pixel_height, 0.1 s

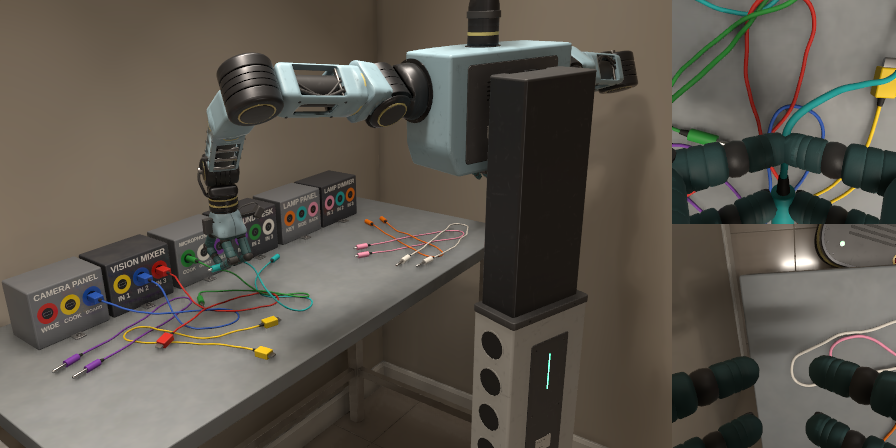R 400 500 1729, 0 100 0, -68 0 -73, 24, tips 19 -20 109, 19 20 109, -19 20 109, -19 -20 109. L -246 541 1271, 0 100 -1, 60 -1 -80, 0, tips 19 5 107, 19 -5 108, -19 -11 108, -19 10 108. Base. Camera 641, -1 33 94, 100 4 0

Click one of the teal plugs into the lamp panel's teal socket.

R487180141500500500501t500500500i500500500m500500500r500500500 L256256098501531500501t500490491i500516485m500517485r500484486
